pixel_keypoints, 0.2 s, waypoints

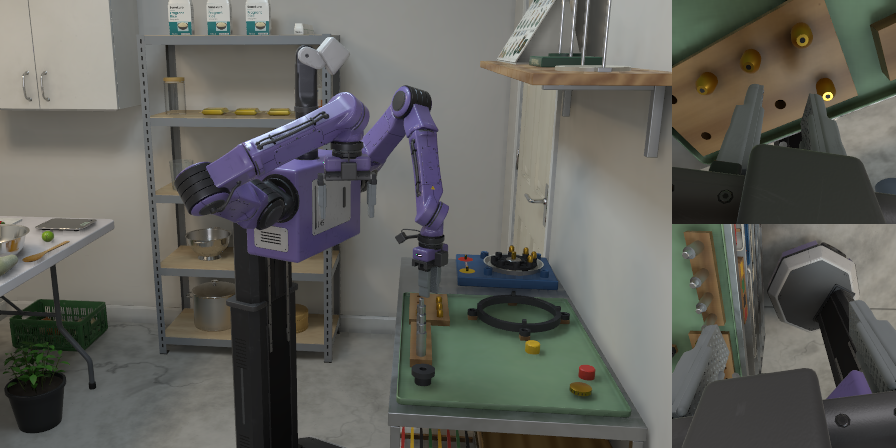R 23 -26 1473, 0 97 25, -100 3 -9, 94. L 247 175 1800, 0 97 25, -70 18 -69, 31. Base. Camera 705, 0 -97 -25

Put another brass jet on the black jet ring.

R510398500 L585541489577610489589604489 B500500500
